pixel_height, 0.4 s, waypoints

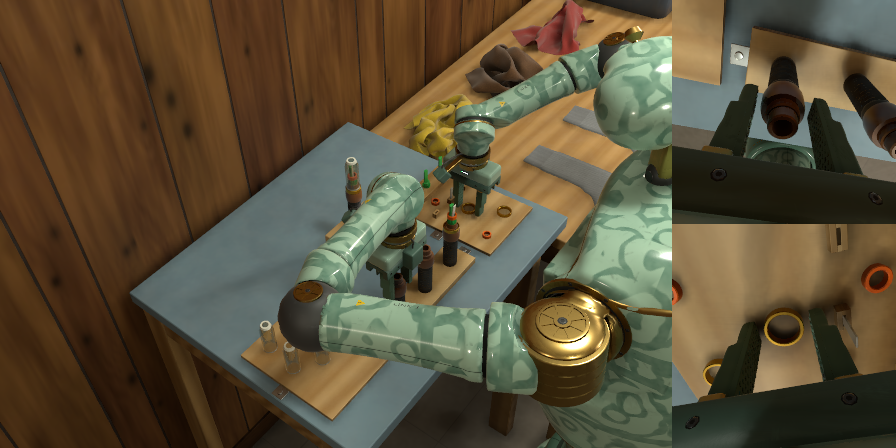R 200 1083 1169, 0 100 0, -77 -1 64, 40. L 34 1002 884, 0 100 0, 65 0 76, 42. Base. Camera 1097, -5 69 72, 100 8 0

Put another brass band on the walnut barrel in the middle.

R468204014499500499460 L396284095501500499500 B500500500
